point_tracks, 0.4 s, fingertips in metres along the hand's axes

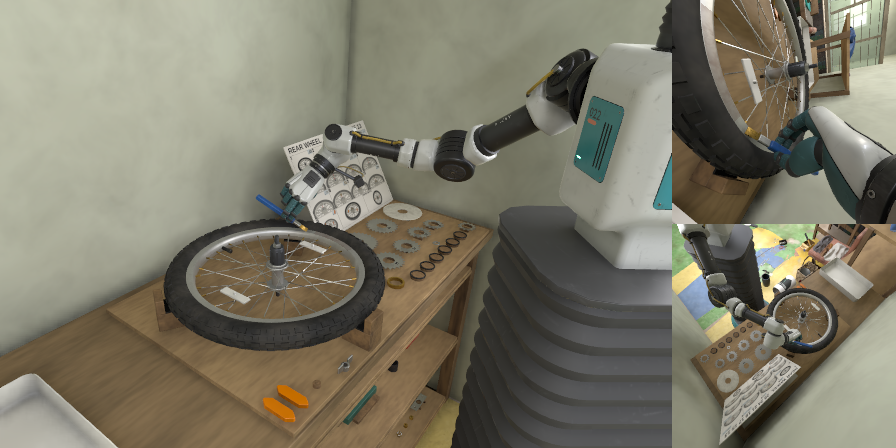R -126 -24 1271, -58 64 50, -28 42 -86, 8, tips 15 35 124, 23 57 125, 7 59 125, -10 43 56, -22 42 51. Base. Camera 1477, 4 -89 -45
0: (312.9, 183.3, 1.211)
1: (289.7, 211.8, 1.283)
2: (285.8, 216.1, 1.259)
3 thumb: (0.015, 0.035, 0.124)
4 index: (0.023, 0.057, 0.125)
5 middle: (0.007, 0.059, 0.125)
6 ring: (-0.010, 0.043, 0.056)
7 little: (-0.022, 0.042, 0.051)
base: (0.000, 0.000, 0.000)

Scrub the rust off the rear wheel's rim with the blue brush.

0: (304.6, 177.0, 1.210)
1: (279.9, 207.3, 1.272)
2: (277.8, 210.4, 1.255)
3 thumb: (0.020, 0.061, 0.113)
4 index: (0.020, 0.042, 0.119)
5 middle: (0.006, 0.048, 0.120)
7 little: (-0.021, 0.041, 0.051)
